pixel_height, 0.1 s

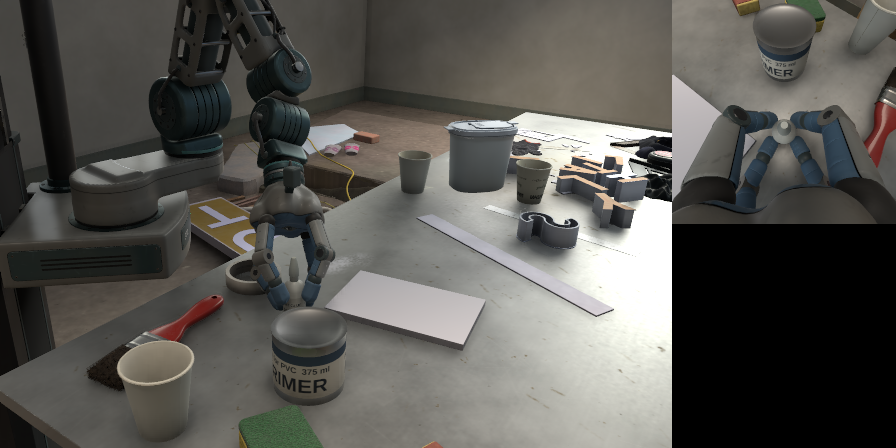R -48 412 731, 12 75 -65, -79 47 39, 31, tips 0 -25 158, 25 0 158, 0 25 158, -25 0 158. Camera 450, 1 39 92, 100 -2 0

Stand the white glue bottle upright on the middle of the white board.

R293293037500500500484t500507496i488500494m500487493r513500494
